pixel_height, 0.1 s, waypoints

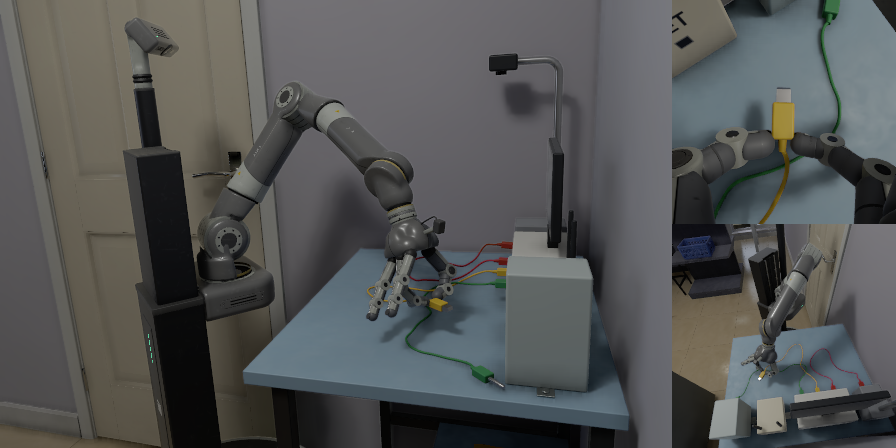R 167 440 1069, 24 89 -38, -83 -1 -56, 14, tips 0 -21 157, 30 124 158, 0 16 160, -30 127 155. Camera 505, -1 24 97, 100 6 0

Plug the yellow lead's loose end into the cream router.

R436302064501485499486t500514493i500500500m500477486r500500500
